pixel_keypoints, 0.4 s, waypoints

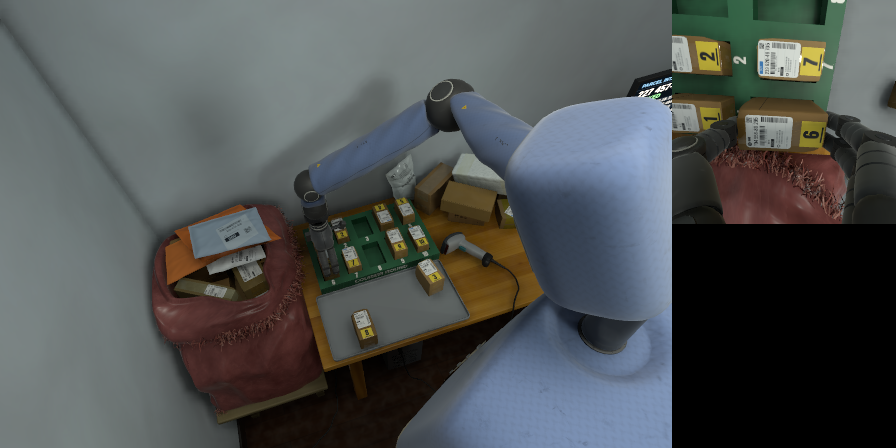R -32 116 1449, 12 63 77, 27 72 -64, 99, tips 0 -64 176, 15 57 178, -15 57 178. Base. Camera 2034, -11 -63 -77

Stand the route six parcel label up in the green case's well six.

R486520506486534502494569509t500520500i500483499m500484499 B500500500
